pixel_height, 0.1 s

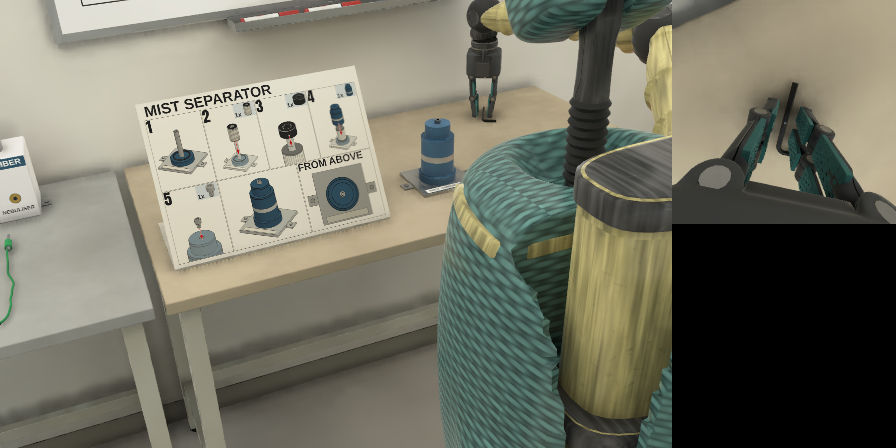R 327 678 1764, 1 100 -1, 97 -1 -25, 24. Base. Camera 700, -3 49 87, 100 6 0

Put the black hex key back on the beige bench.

R482105025501500500500 B500500500
